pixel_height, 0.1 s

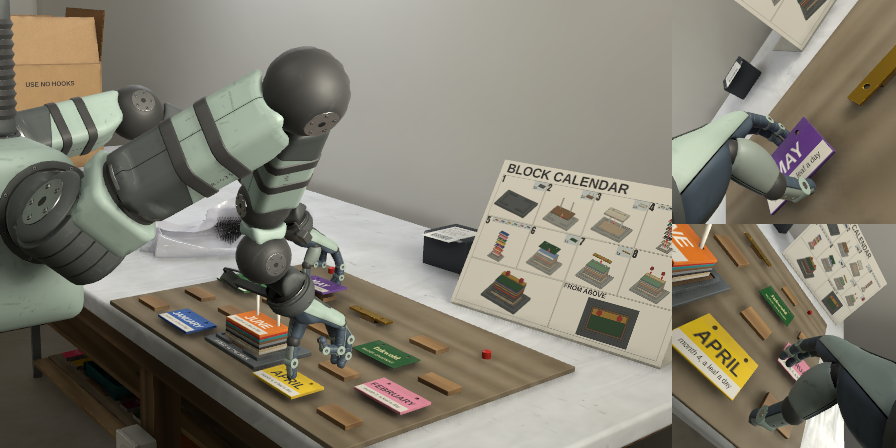R -11 498 1157, 1 100 0, 79 -1 62, 66, tips 12 0 104, 20 78 105, 6 79 105, -8 34 55. L -8 526 1610, 1 100 1, -79 1 -62, 55, tips 13 -5 104, 20 -72 105, 5 -73 105, -8 -34 53. Base. Camera 566, 1 25 97, 100 -4 0

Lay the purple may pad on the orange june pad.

R314364068500500500499t500501500i500500500m500500500r500500500 L313275064500500500485t501493500i500504500m500502500r500500498 B500500500
